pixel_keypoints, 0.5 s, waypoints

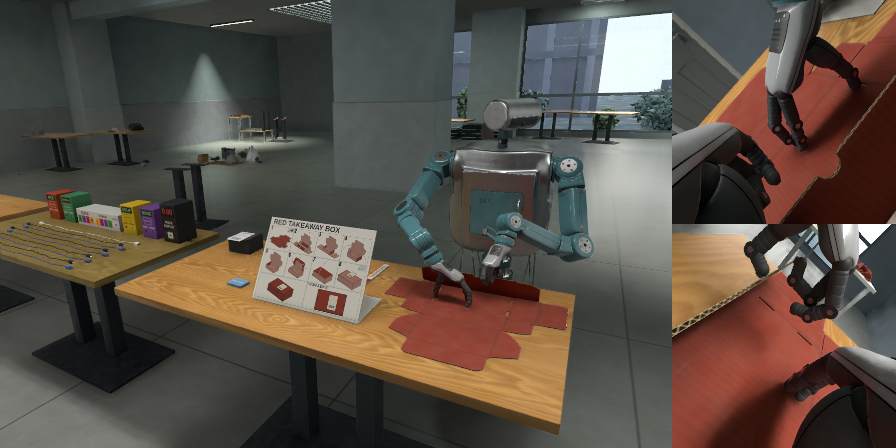R 392 253 1488, 4 96 27, 83 12 -54, 96, tips 16 -7 123, 21 106 124, 3 106 125. L 524 205 1493, 4 95 30, 65 -26 72, 27, tips 17 -18 107, 16 -75 108, 6 -43 74. Base. Camera 1451, -3 -96 -29

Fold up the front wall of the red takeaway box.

R615564502597607503630619504t500501501i500500500m500502501 L651556483651601485647608490t501499499i500500500m500500500 B500500500
